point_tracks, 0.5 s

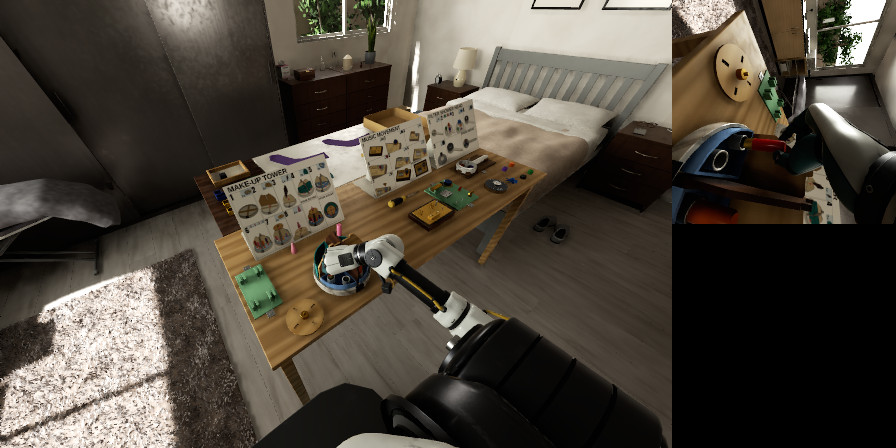R -20 130 771, -33 13 94, -90 24 -35, 6, tips 15 31 124, 16 60 125, 6 45 62, -10 43 56, -22 42 51. Base. Head -34 43. Camera 743, -3 -73 -69
0: (342.0, 264.9, 0.659)
1: (332.4, 262.4, 0.776)
2: (324.8, 264.9, 0.766)
3: (0.015, 0.031, 0.124)
4: (0.016, 0.060, 0.125)
5: (0.006, 0.045, 0.062)
6: (-0.010, 0.043, 0.056)
7: (-0.022, 0.042, 0.051)
base: (0.000, 0.000, 0.000)
head: (-0.600, 0.749)

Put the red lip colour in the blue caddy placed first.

0: (341.8, 266.8, 0.663)
1: (331.4, 264.5, 0.779)
2: (325.7, 266.4, 0.772)
3: (0.017, 0.048, 0.118)
4: (0.018, 0.045, 0.120)
5: (0.006, 0.045, 0.063)
6: (-0.010, 0.044, 0.056)
7: (-0.021, 0.042, 0.051)
